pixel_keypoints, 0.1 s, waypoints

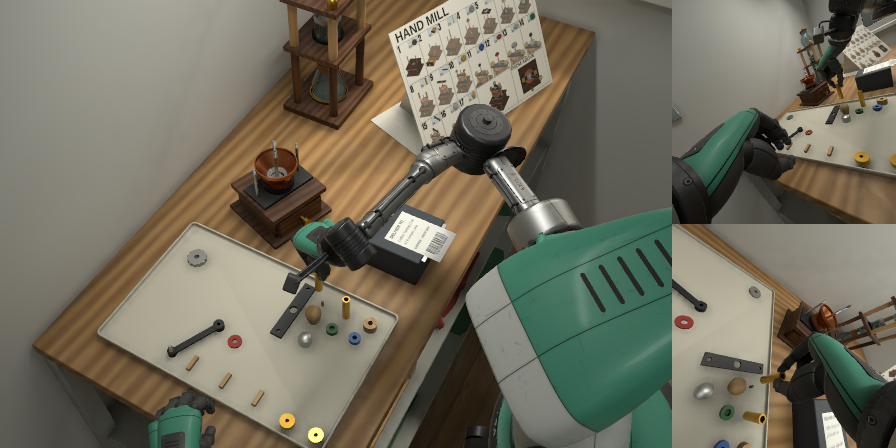R -34 81 1282, 10 55 83, -62 -62 49, 2, tips 15 33 124, 16 56 126, 7 44 64, -10 41 57, -21 40 52. L -194 298 1092, 14 10 98, 21 97 -13, 16, tips 15 -32 124, 21 -62 125, 4 -62 125, -13 -63 122, -28 -65 109. Base. Camera 2004, -1 -63 -78

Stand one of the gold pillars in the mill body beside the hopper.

R458467494470530495465522493t501510497i501490496m500500499r500500500l500500500 L344813500374812500369771500t500500500i500500500m500499500r500499500l500501500 B500500500
